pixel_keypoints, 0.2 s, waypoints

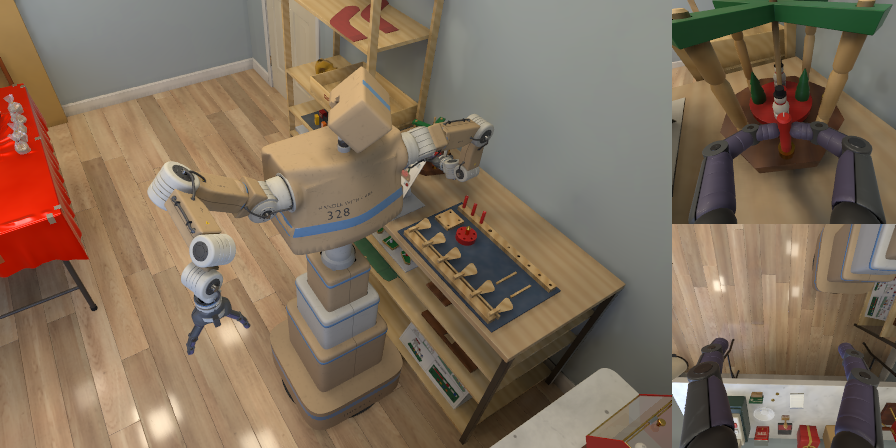R -293 282 1210, -2 69 72, 86 -35 36, 126, tips 0 -74 146, 0 74 147. L 445 -301 2151, -10 -35 93, 99 -7 9, 9, tips 0 14 130, 0 -11 130. Base. Camera 1417, 2 -70 -72

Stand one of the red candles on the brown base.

R375626500355685500410648500i500500500 L606407500602398500594398500t500508501i500492501 B500500500
